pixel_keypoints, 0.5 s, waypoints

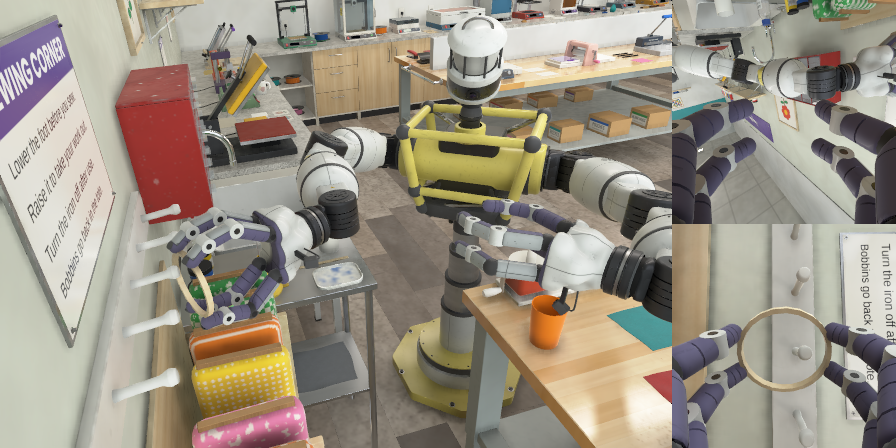R -247 104 868, -75 37 -54, -7 -86 -50, 106, tips 30 -67 234, 29 65 235, -29 68 235, -29 -65 235. L 281 6 960, -75 -29 60, -66 25 -70, 79, tips 30 52 235, 29 -53 234, -29 -53 235, -29 53 235. Camera 1768, -6 -87 -49

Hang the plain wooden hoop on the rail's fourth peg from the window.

R392559494340637489325562498t500508499i500488499m500487499r500512499 L701532500630512502651495498t500500500i500500500m500500499r500500500
